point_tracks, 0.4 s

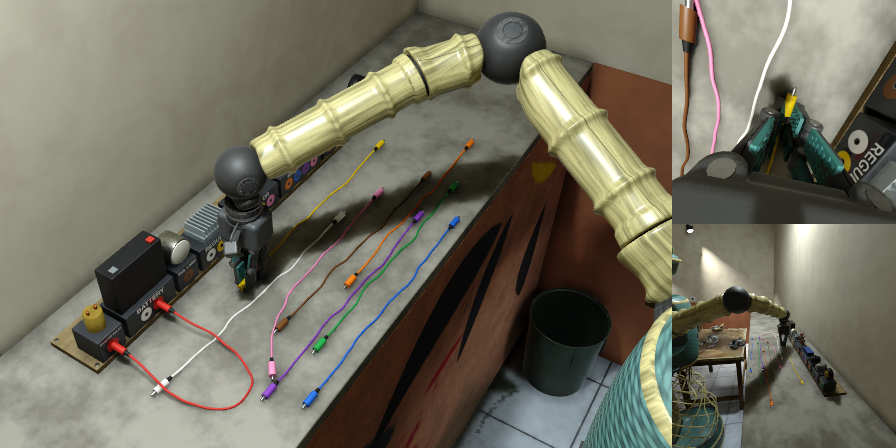R -155 87 1412, -1 74 67, -86 -34 37, 10. Base. Camera 2053, 0 -74 -67
0: (244.5, 222.3, 1.331)
1: (256.1, 274.4, 1.406)
2: (242.4, 268.3, 1.417)
base: (0.000, 0.000, 0.000)

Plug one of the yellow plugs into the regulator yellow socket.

0: (243.7, 215.6, 1.322)
1: (253.0, 267.5, 1.399)
2: (244.0, 263.3, 1.406)
